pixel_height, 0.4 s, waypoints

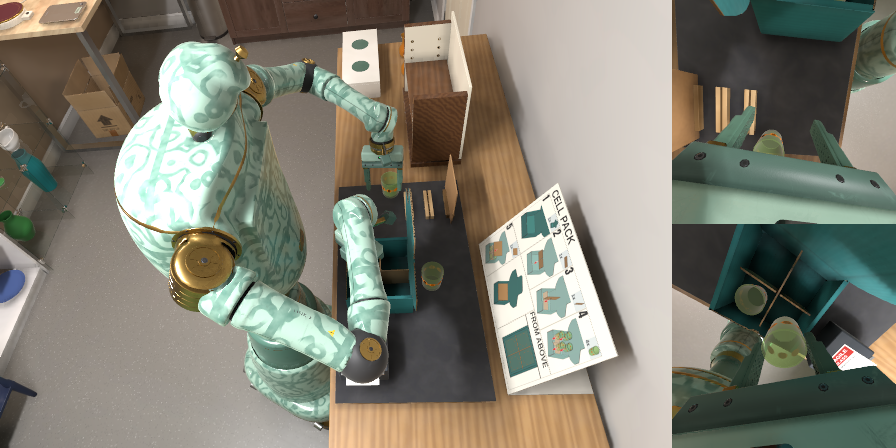R -52 973 560, -1 100 -1, 70 0 -72, 56. L 18 1026 851, -1 96 -29, -99 4 15, 78. Base. Camera 1158, -10 81 58, 99 12 0

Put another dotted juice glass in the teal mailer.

R361266180500500500495 L390169121482485504500 B500500500
